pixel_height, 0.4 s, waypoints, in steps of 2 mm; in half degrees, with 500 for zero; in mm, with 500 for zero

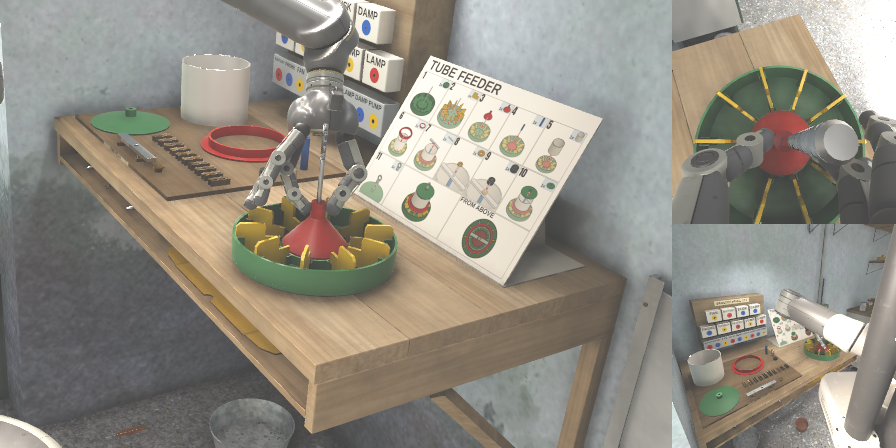R 22 492 1226, 4 85 -53, -99 -4 -13, 21, tips 0 -23 175, 30 95 176, 0 22 178, -30 104 173. Camera 1433, 4 40 92, 100 -10 0

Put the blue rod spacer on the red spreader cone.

R318198472500500500513t500493500i500523487m500506500r500515489
